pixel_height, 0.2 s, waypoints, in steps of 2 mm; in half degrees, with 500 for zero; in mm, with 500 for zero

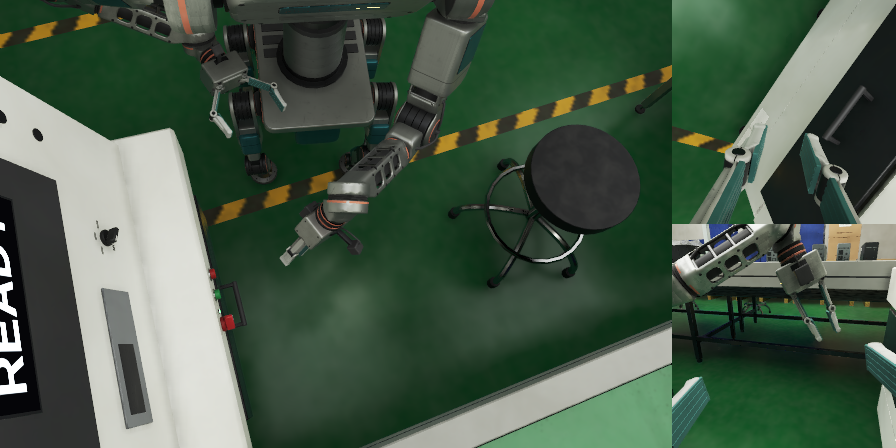R -79 1222 631, 58 9 -81, -78 -20 -59, 144. L 14 1285 325, -39 90 -22, -67 -44 -60, 36. Camera 1906, 8 95 30, 100 -9 0

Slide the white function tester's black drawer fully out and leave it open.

R257121342500500500501 L273270300476513501493
